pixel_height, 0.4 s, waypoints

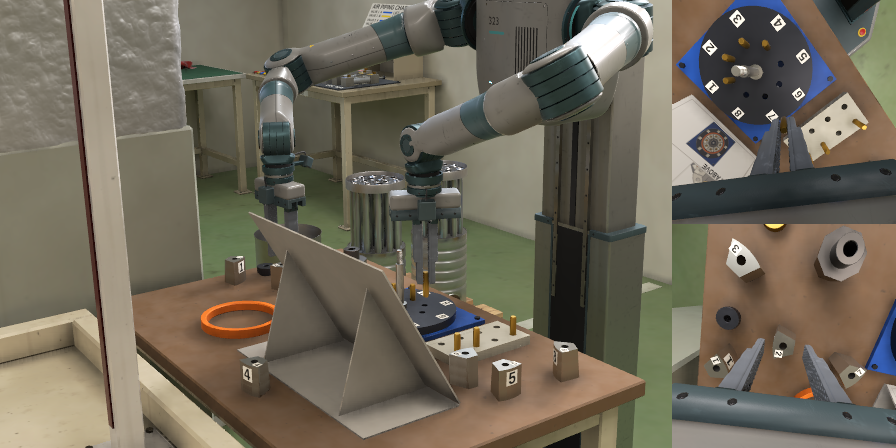R -138 645 2006, 0 100 0, 61 0 -79, 60. L 151 604 1712, 1 100 0, 100 -1 2, 11. Base. Camera 725, -1 28 96, 100 3 0

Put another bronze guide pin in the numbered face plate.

R282253079 L388290079500500501496 B500500500
